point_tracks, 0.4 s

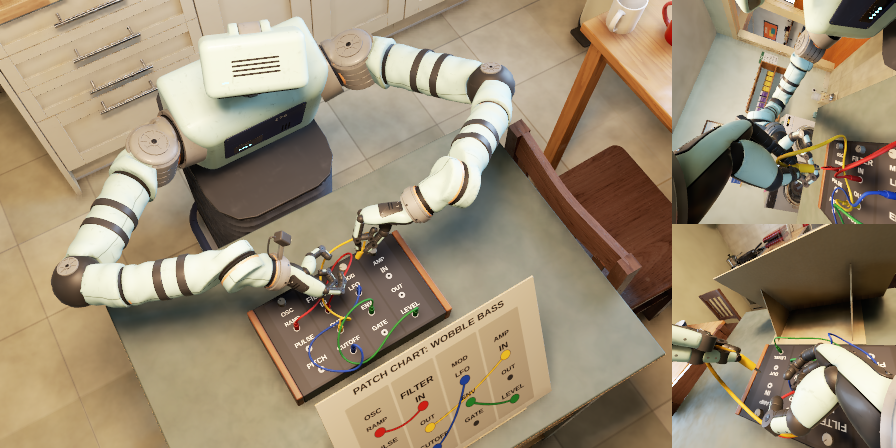R 1 72 1350, 60 -43 68, 55 84 5, 15, tips 14 20 90, 14 59 92, 5 36 62. L 48 41 1304, -31 77 56, 95 19 26, 0, tips 13 -31 105, 15 -46 106, 5 -37 54. Base. Camera 1414, -2 -45 -89
0: (294.1, 295.3, 1.269)
1: (330.6, 254.6, 1.349)
2: (341.0, 270.5, 1.351)
3: (0.014, 0.020, 0.090)
4: (0.014, 0.059, 0.092)
5: (0.005, 0.036, 0.062)
10: (385.4, 192.2, 1.237)
11: (367.3, 247.1, 1.307)
12: (356.6, 245.1, 1.302)
13: (0.013, -0.031, 0.105)
14: (0.015, -0.046, 0.106)
15: (0.005, -0.037, 0.054)
base: (0.000, 0.000, 0.000)

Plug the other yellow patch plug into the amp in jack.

0: (296.4, 294.0, 1.275)
1: (332.6, 253.5, 1.355)
2: (343.1, 269.6, 1.357)
4: (0.014, 0.058, 0.091)
10: (397.9, 197.7, 1.282)
11: (393.2, 249.2, 1.360)
12: (382.4, 248.3, 1.359)
13: (0.014, -0.039, 0.102)
14: (0.016, -0.037, 0.103)
